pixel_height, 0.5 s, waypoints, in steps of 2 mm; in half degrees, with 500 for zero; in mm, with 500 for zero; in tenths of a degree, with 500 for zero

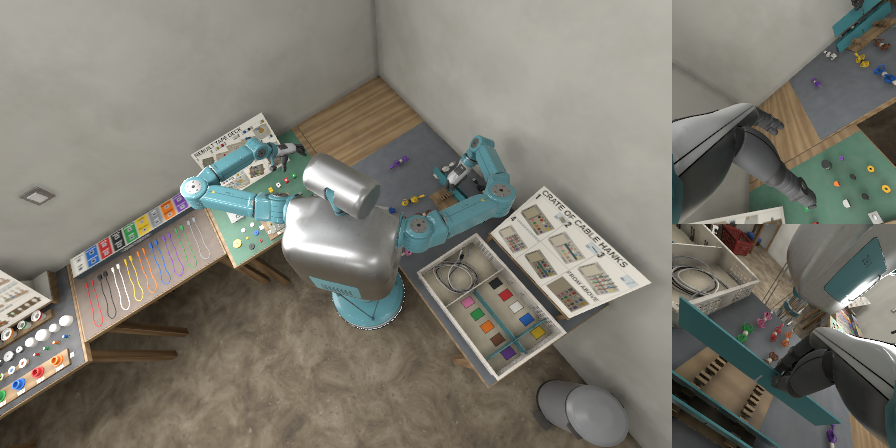R 300 1277 669, 1 100 0, -86 1 -52, 0, tips 15 40 124, 21 53 125, 4 54 124. L -392 1142 791, 0 100 0, -76 0 -65, 96, tips 15 12 123, 21 -106 124, 4 -106 125. Base. Camera 1450, -16 91 38, 98 17 0

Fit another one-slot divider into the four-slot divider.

R453186086500500500500t501513495i500491497m500497498 L293161154 B498499491
